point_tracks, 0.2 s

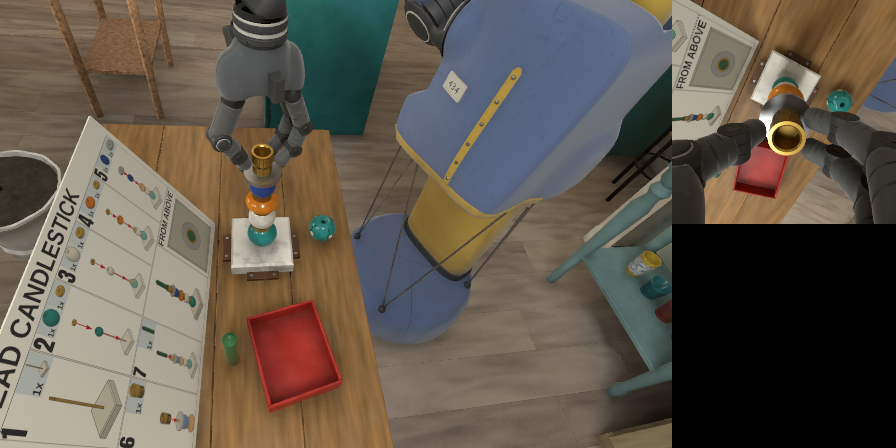R -112 -105 571, -15 60 79, 84 -35 43, 31, tips 0 -28 177, 15 27 178, -15 26 178. Camera 663, 16 -60 -79
0: (259.9, 80.3, 0.477)
1: (243.9, 156.9, 0.560)
2: (275.6, 147.7, 0.582)
3: (0.000, -0.028, 0.177)
4: (0.015, 0.027, 0.178)
5: (-0.015, 0.026, 0.178)

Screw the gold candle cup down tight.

0: (260.5, 80.2, 0.477)
1: (249.4, 161.5, 0.556)
2: (270.9, 143.8, 0.585)
3: (0.000, -0.027, 0.177)
4: (0.015, 0.026, 0.178)
